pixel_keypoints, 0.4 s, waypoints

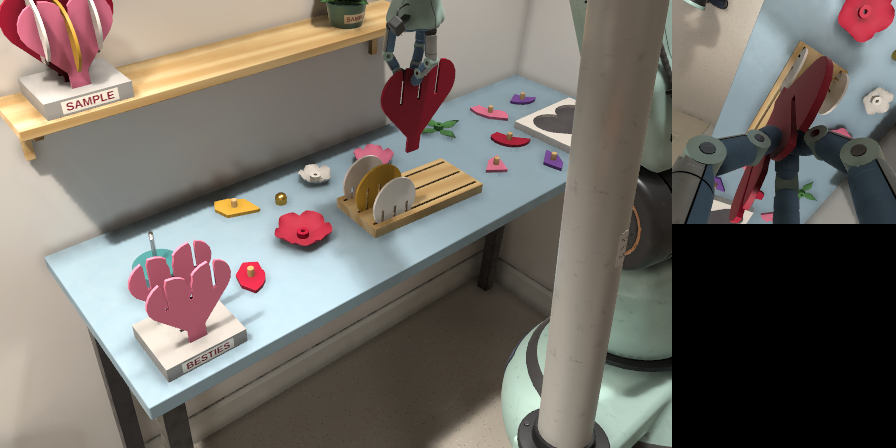R 129 -254 1129, 1 81 59, -58 -48 66, 1, tips 0 -10 146, 6 6 143, -5 6 144. Base. Camera 1545, 1 -81 -59

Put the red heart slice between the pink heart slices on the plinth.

R507190417513308417502298424t500519488i481487485m518486485 B500500500
